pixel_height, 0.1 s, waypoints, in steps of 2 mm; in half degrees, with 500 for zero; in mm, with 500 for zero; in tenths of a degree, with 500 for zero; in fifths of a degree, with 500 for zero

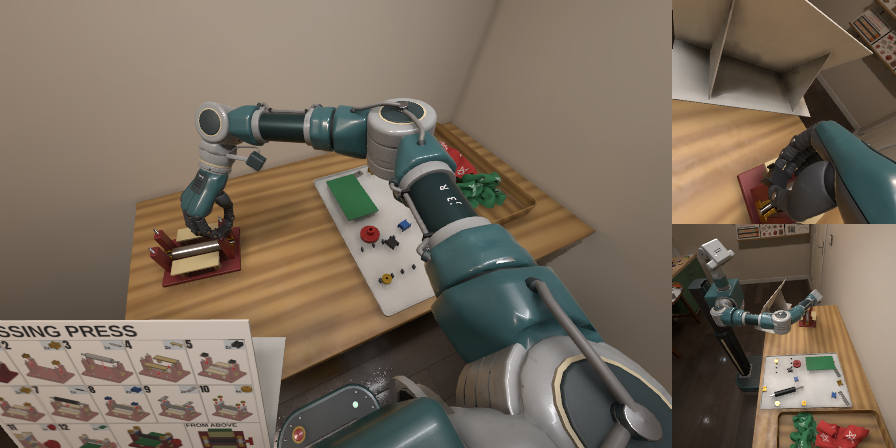R -257 443 332, 1 100 -1, -59 0 -81, 18, tips 15 29 124, 21 62 125, 5 62 126, -11 66 122, -27 77 110. Base. Head -23 52. Camera 1387, 0 79 61, 100 0 0

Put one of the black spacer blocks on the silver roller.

R162222482501555501486t501515496i500490497m500494498l500500500 B500500500
